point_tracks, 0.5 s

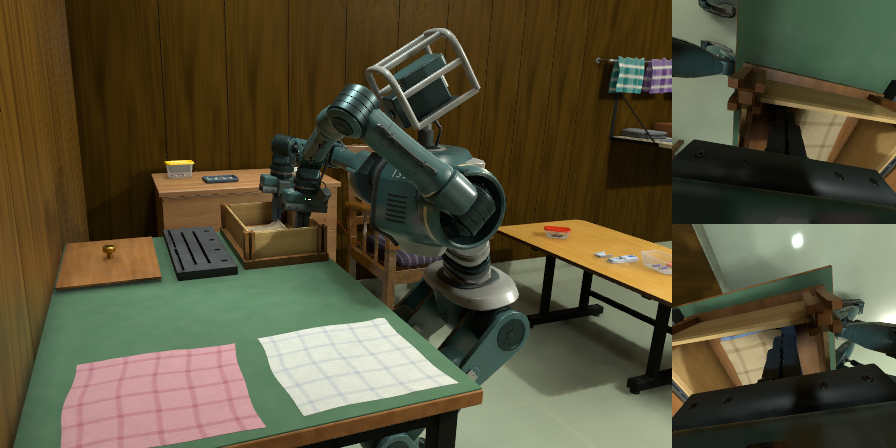R -173 -20 1612, -13 97 21, 92 4 39, 2. L -92 35 1417, -14 97 21, -92 -5 -39, 2. Base. Camera 458, 2 -96 -26
0: (280.1, 175.5, 1.586)
1: (271.9, 215.9, 1.607)
2: (279.1, 216.3, 1.616)
10: (304.9, 190.9, 1.392)
11: (294.9, 236.6, 1.413)
12: (303.0, 236.9, 1.421)
base: (0.000, 0.000, 0.000)

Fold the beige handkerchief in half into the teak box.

0: (281.0, 176.3, 1.588)
1: (272.9, 216.7, 1.610)
2: (279.5, 217.0, 1.618)
10: (306.1, 192.0, 1.394)
11: (296.1, 237.6, 1.415)
12: (303.5, 237.9, 1.423)
